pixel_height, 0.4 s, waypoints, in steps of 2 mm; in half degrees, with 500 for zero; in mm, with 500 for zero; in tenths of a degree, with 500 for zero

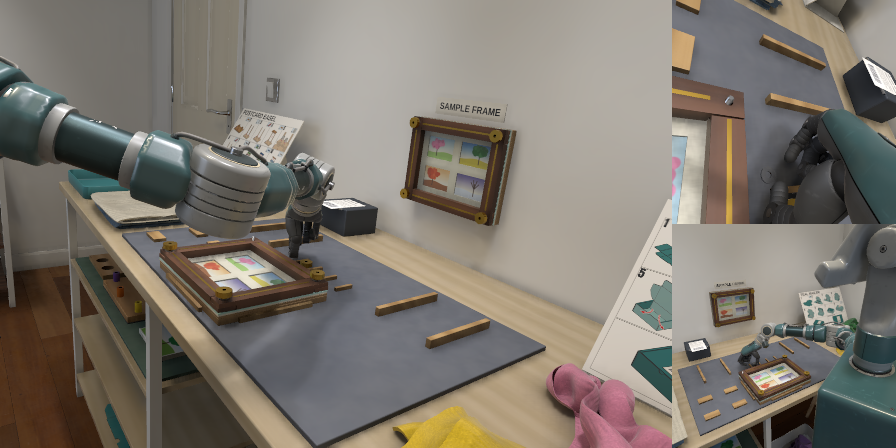R -59 362 1004, -1 100 1, -12 -1 99, 12, tips 18 28 107, 17 66 108, 6 44 74, -10 40 66, -22 39 60. Base. Camera 1188, 3 27 96, 100 -10 0

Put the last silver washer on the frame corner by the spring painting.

R288264401t500500500i500500500m500500500r500500500l500499500 B500500500
